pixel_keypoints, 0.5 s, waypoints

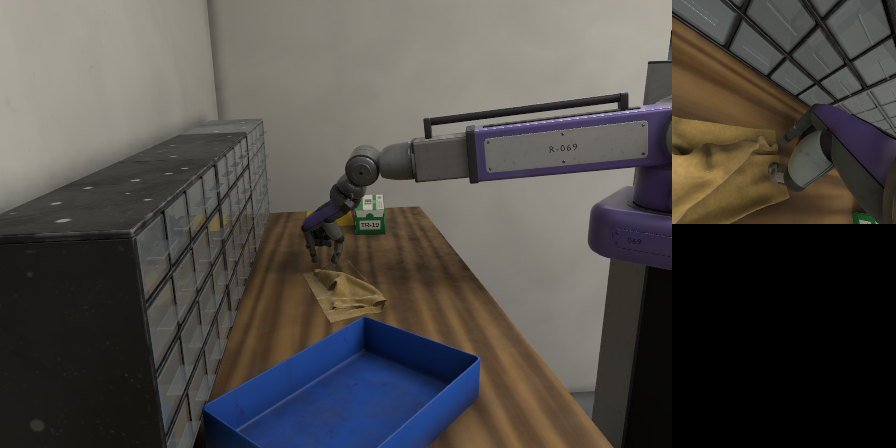R -26 72 1130, 14 91 38, -93 -1 36, 14, tips 15 25 122, 16 71 123, 7 37 87, -9 31 78, -19 32 70. Camera 423, -3 -96 -28

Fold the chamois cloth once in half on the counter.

R471479492496546501489542509t500501500i500499500m500500500r500500499l500500501
